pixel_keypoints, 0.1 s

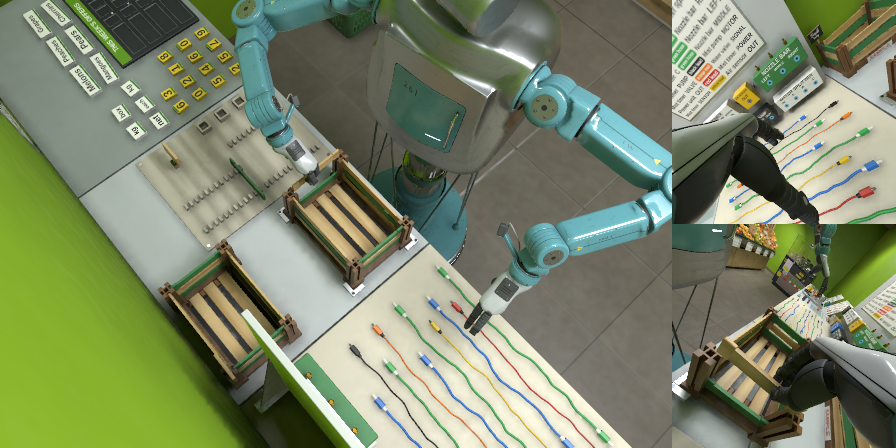R -71 -125 1472, 7 36 93, 65 69 -31, 1, tips 15 39 124, 24 55 125, 7 55 125. L 329 182 1286, 0 38 93, 63 -71 30, 96, tips 15 12 123, 21 -106 124, 4 -106 125. Base. Camera 1476, 0 -38 -92

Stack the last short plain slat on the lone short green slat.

R465393506469424504473429506t501514495i498492497m499492496 L661599500
